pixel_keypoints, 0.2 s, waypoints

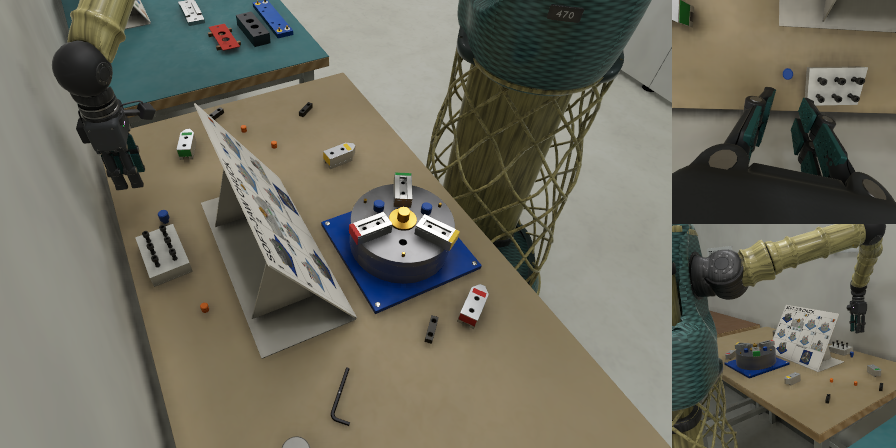R -411 -101 970, 0 65 76, 19 75 -64, 34. Base. Camera 832, 1 -65 -76

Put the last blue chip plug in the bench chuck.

R281384547301437541299465543 B500500500
